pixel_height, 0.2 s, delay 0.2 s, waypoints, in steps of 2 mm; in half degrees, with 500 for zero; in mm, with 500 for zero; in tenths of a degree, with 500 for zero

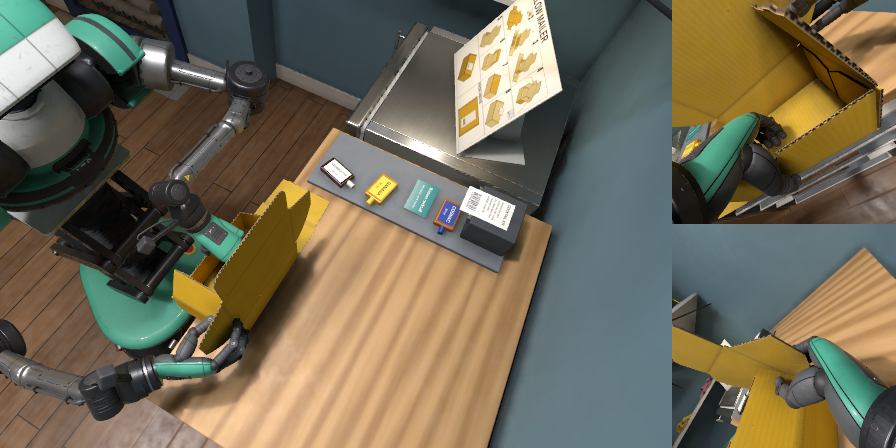R -155 746 203, 44 5 90, 89 14 -44, 13, tips 18 41 120, 21 67 124, 4 73 124, -12 88 122, -28 89 109. L -188 858 358, 1 100 0, -88 1 47, 57, tips 15 -10 124, 20 -85 125, 4 -79 124, -12 -82 122, -27 -84 109. Base. Camera 1724, 6 87 48, 100 -6 0

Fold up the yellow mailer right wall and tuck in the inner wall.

R232310479501500503529t497477505i500507502m500501502r500487500l499489500 L229266426503500504484t500492500i501502501m500498501r500504500l500503500 B500500500
